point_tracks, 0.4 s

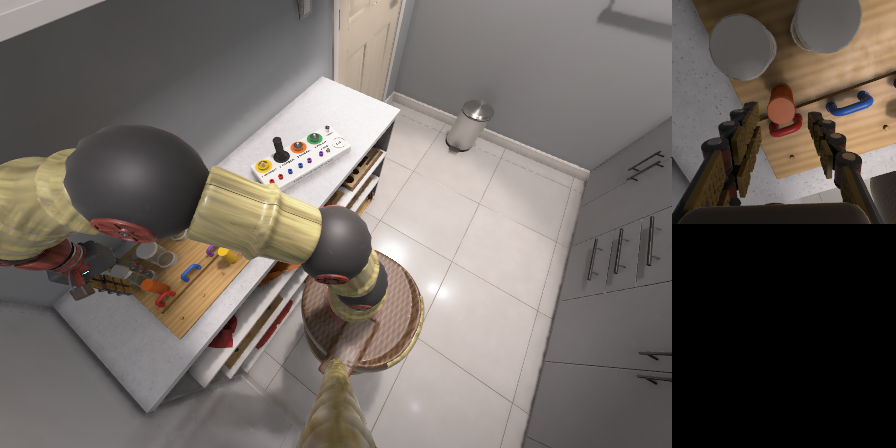R -558 155 647, 0 45 89, 79 -54 28, 48. Base. Camera 794, 1 -45 -89
0: (94.3, 266.3, 0.540)
1: (121.1, 286.5, 0.638)
2: (146.4, 271.4, 0.657)
base: (0.000, 0.000, 0.000)

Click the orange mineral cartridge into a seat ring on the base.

0: (96.7, 266.4, 0.545)
1: (122.8, 286.4, 0.642)
2: (148.0, 271.5, 0.662)
